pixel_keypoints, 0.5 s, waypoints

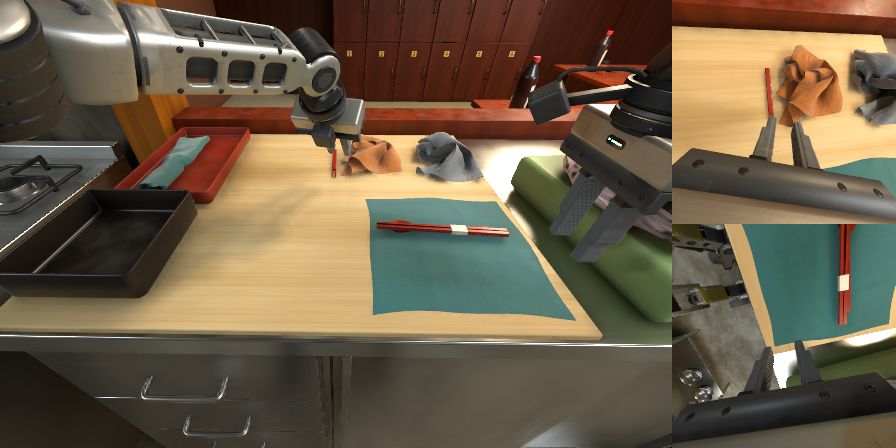R 256 14 303, 0 76 64, 3 -64 76, 30. L 6 -150 557, 18 25 95, 95 19 -23, 22. Base. Head 0 40. Camera 315, 0 -77 -64

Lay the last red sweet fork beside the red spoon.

R818353501 L492338593505388586485388572 B500500500
